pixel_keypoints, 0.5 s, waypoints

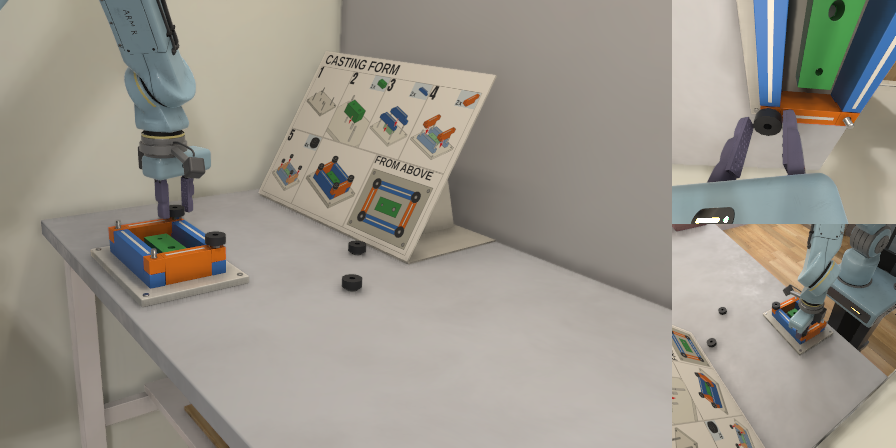R -261 -23 1058, -3 95 32, -60 23 -76, 36. Camera 390, 4 -95 -31

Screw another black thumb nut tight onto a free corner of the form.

R339364499338471501346487497
